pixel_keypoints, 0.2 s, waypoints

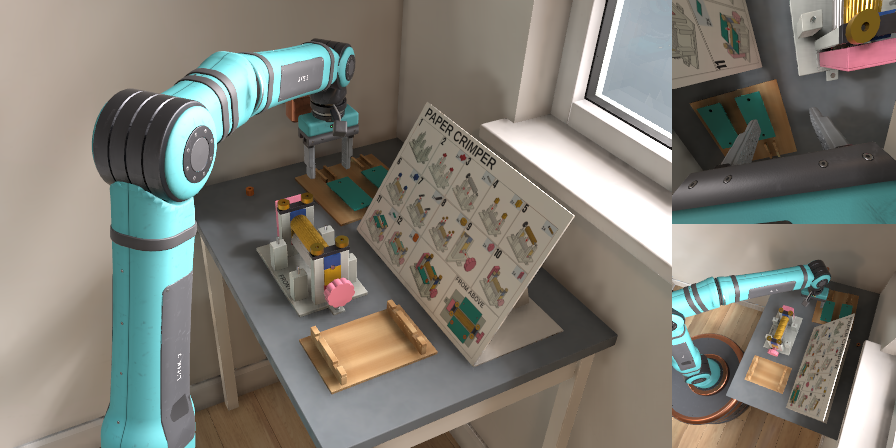R -15 -117 1453, 0 80 60, -88 28 -38, 69. Camera 903, 0 -80 -60

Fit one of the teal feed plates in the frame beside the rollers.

R509343543527409541490426542
